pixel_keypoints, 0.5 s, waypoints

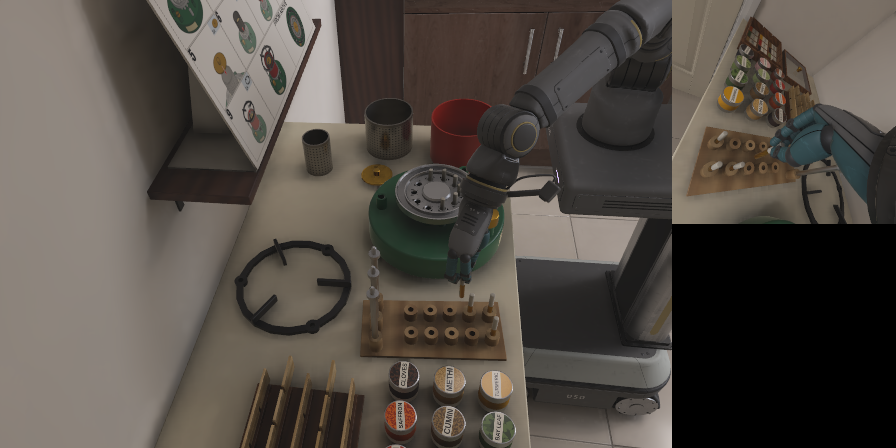R 191 74 800, 9 70 71, -63 59 -50, 0, tips 12 33 104, 20 43 105, 5 48 105. Base. Camera 775, -9 -69 -71

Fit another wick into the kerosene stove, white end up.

R598339595598426585591436586t500502499i499499500m500499499 B500500500
